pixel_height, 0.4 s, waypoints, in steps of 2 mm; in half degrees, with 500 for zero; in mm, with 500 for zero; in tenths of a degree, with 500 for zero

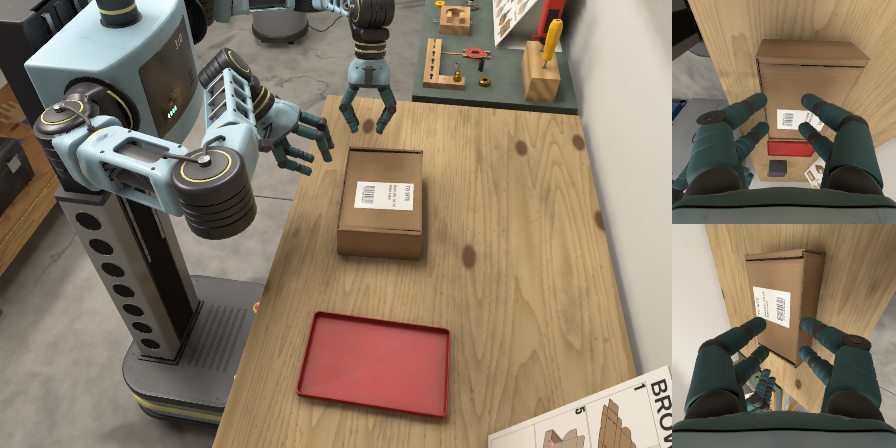R -49 651 787, 66 75 -6, -75 66 8, 35, tips 19 -26 131, 19 25 131, -19 25 131, -19 -26 131. L 52 666 906, -3 95 -31, 100 0 -9, 34, tips 18 25 131, 19 -25 131, -19 -25 131, -19 25 131. Base. Camera 1675, -1 73 69, 100 2 0

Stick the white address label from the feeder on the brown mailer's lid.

R314144525500500502499t500500500i500500500m500500500r500500500 L373085519501500500501t500501500i500500500m500500500r500500500 B500500500
